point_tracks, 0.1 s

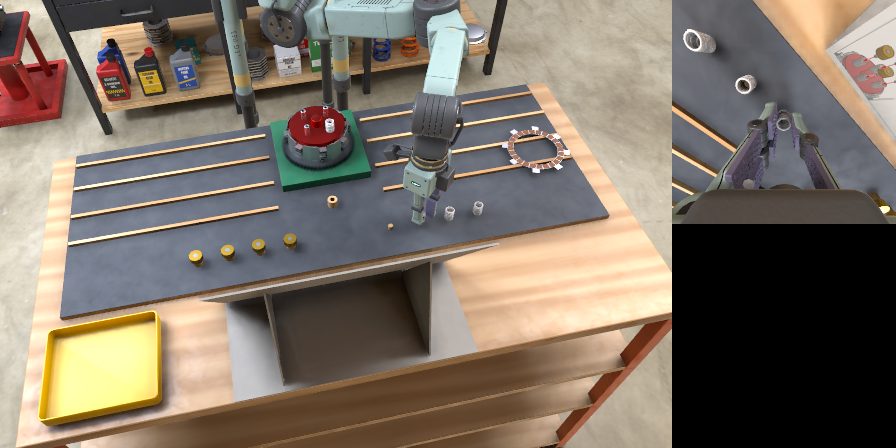R 166 -24 1120, 3 61 79, -55 67 -50, 16. Base. Camera 926, -3 -61 -79
0: (426.2, 168.2, 1.025)
1: (424.7, 204.4, 1.129)
2: (415.9, 216.7, 1.111)
base: (0.000, 0.000, 0.000)

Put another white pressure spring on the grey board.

0: (425.8, 171.2, 1.032)
1: (423.7, 207.9, 1.134)
2: (416.3, 218.3, 1.119)
